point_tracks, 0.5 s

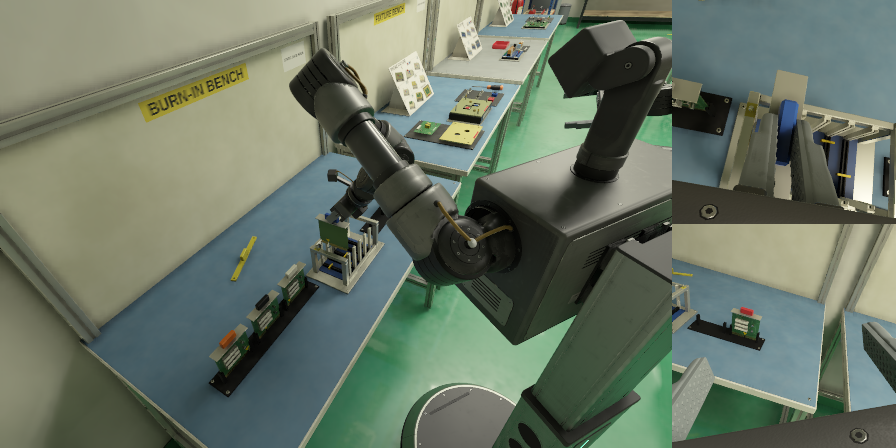R 702 -345 1049, -89 -3 46, 24 -89 40, 110. L -9 -21 995, -50 41 76, 53 -56 64, 11. Base. Camera 842, -6 -78 -63
0: (618.0, 103.4, 0.994)
1: (568.4, 125.3, 1.023)
2: (567.1, 92.8, 1.075)
10: (354.7, 196.2, 0.903)
11: (334.7, 212.7, 1.005)
12: (328.9, 218.7, 0.985)
base: (0.000, 0.000, 0.000)

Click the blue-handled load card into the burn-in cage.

0: (617.7, 103.4, 0.994)
1: (568.2, 125.3, 1.024)
2: (566.9, 92.8, 1.076)
10: (354.9, 204.3, 0.922)
11: (334.3, 220.9, 1.020)
12: (330.7, 224.7, 1.007)
